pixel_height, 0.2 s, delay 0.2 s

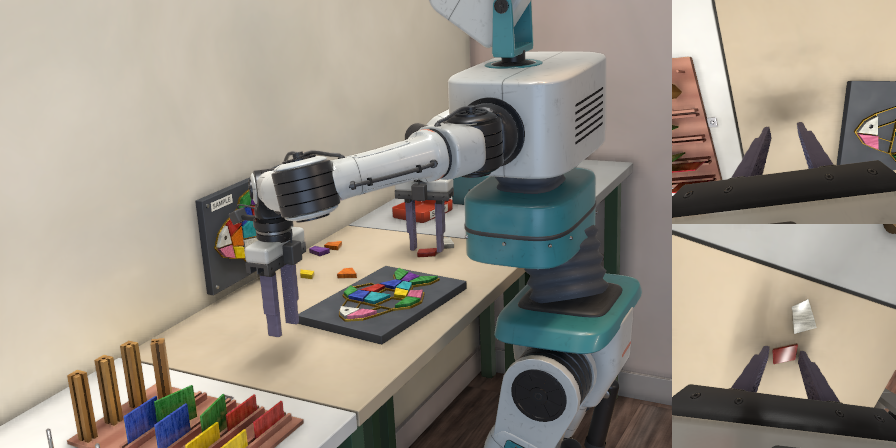R 159 727 2088, 0 100 0, 92 0 -39, 54. L -147 676 1569, 0 100 0, 48 0 88, 49. Base. Camera 751, -2 30 95, 100 8 0

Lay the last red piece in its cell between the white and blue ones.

R426245022500500500500 L282322074 B500500500
